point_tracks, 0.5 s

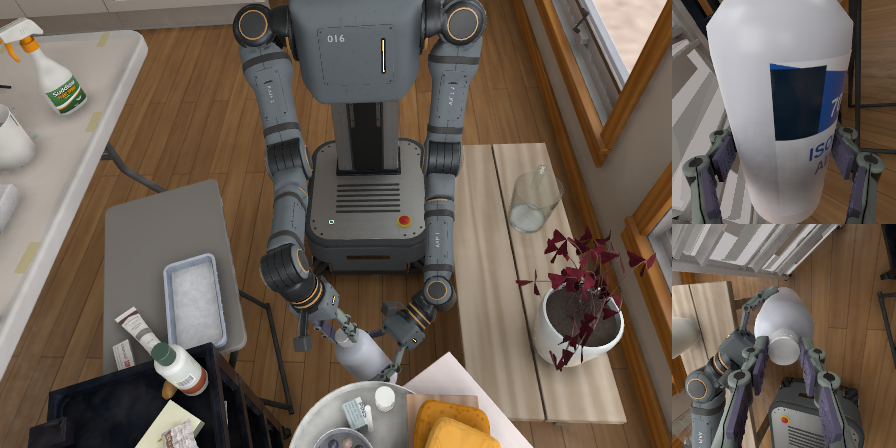R 11 216 904, 42 63 65, -89 15 43, 32. L 61 311 995, -72 69 -3, -47 -46 75, 79. Camera 1107, -9 -58 -81
0: (313.2, 301.2, 0.826)
1: (352.7, 332.1, 0.893)
2: (329.0, 333.4, 0.916)
10: (402.9, 327.9, 0.998)
11: (351.8, 351.3, 1.032)
12: (375.6, 383.3, 0.958)

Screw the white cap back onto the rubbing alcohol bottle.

0: (311.9, 300.2, 0.825)
1: (349.2, 331.4, 0.894)
2: (330.8, 332.4, 0.911)
10: (402.3, 327.1, 0.995)
11: (352.2, 352.3, 1.024)
12: (373.1, 380.3, 0.958)
